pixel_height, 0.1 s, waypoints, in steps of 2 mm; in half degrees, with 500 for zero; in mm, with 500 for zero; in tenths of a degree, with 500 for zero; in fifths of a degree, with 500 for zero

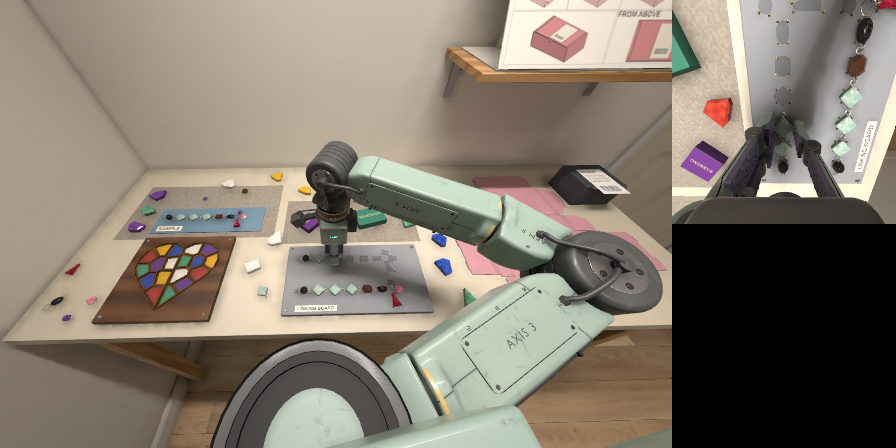R -4 471 320, 0 100 0, 2 0 -100, 22. Base. Head -11 49. Camera 1290, 0 75 66, 100 0 0

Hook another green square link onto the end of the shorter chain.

R333254406501500500497 B500500500 E505499
